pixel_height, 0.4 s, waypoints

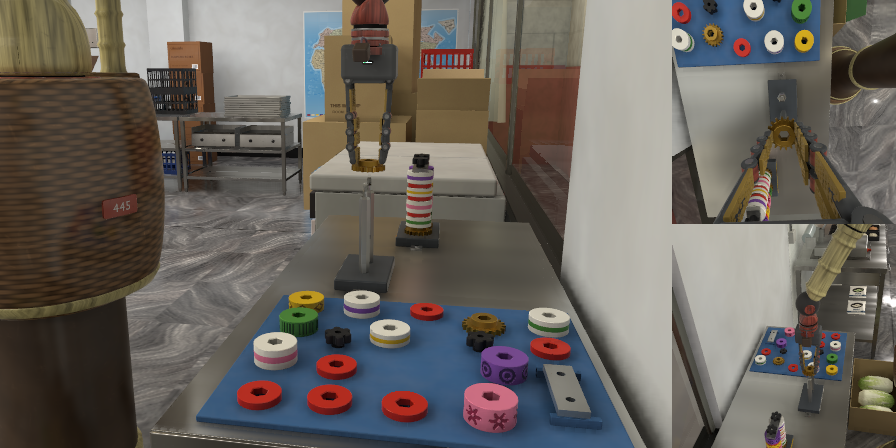R 57 138 1055, 0 100 0, -98 0 18, 34. Base. Camera 361, 0 25 97, 100 0 0

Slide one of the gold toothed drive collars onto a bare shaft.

R368205125500500500466 B500500500
